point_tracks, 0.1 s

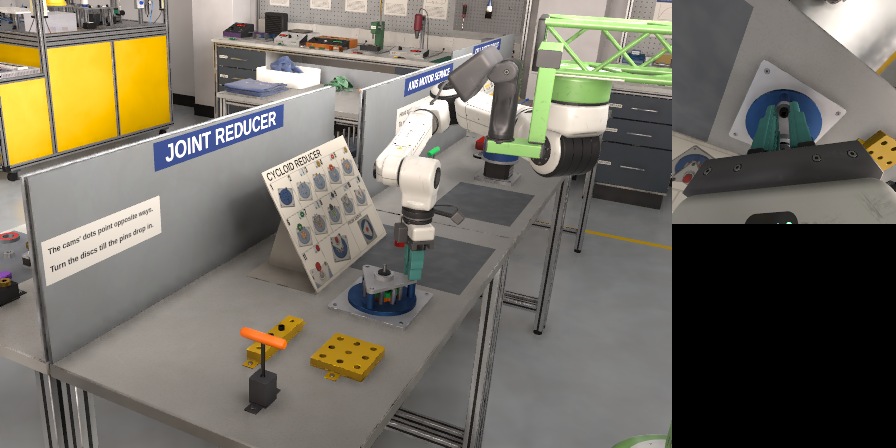R 169 106 1511, -4 93 37, 24 37 -90, 18. Base. Camera 1570, 4 -93 -36
0: (416.1, 220.3, 1.467)
1: (408.6, 267.2, 1.528)
2: (414.5, 274.5, 1.494)
base: (0.000, 0.000, 0.000)

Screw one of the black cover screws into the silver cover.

0: (416.4, 220.1, 1.467)
1: (405.2, 267.8, 1.523)
2: (418.4, 273.5, 1.498)
